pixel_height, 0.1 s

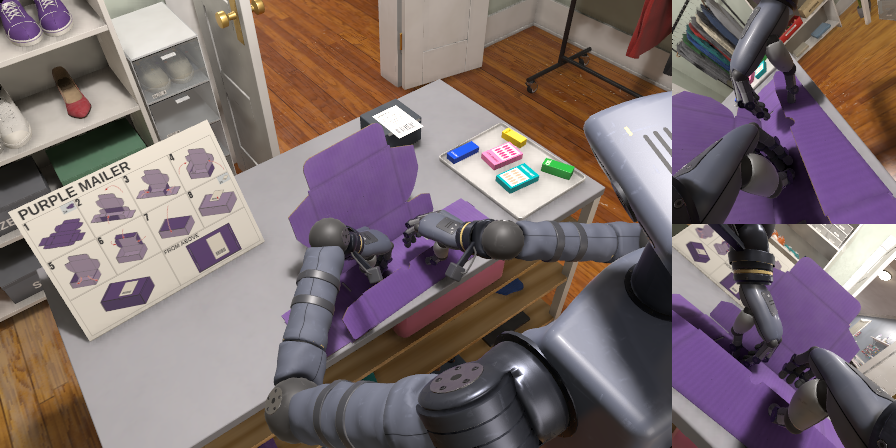R 98 934 788, -26 93 25, -67 -36 65, 39, tips 16 21 124, 21 75 126, 4 75 126, -13 75 122, -28 77 109. L 1 970 768, -6 100 8, -76 1 -65, 4, tips 15 -37 124, 21 -57 125, 4 -57 125, -12 -57 122, -28 -59 109. Base. Camera 988, -6 73 68, 100 8 0

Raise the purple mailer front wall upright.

R418251044499501498485t502508499i500499500 L374274009498500500504t500500500i502493502m500500500r500500500 B500500500
